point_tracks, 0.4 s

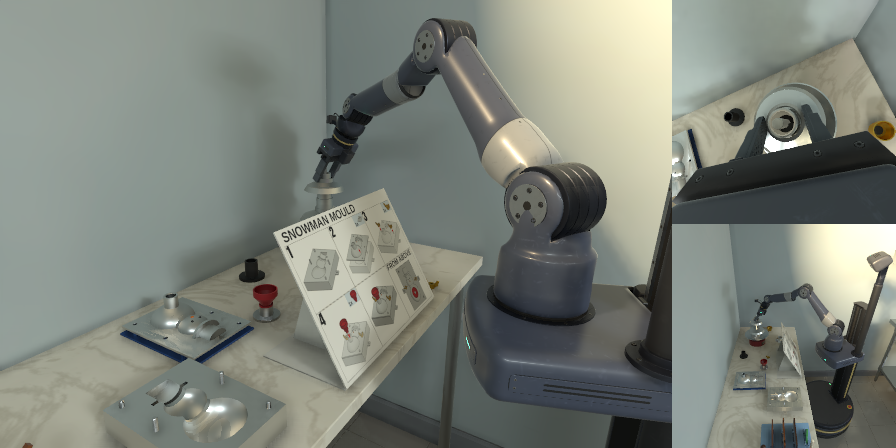R -34 -139 1267, -42 71 57, 64 -22 74, 51. Base. Camera 504, 0 -96 -29
0: (341.0, 141.0, 1.199)
1: (315.0, 176.5, 1.241)
2: (331.4, 173.2, 1.294)
base: (0.000, 0.000, 0.000)

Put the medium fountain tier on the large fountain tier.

0: (341.2, 152.2, 1.207)
1: (316.6, 186.8, 1.253)
2: (330.6, 183.6, 1.299)
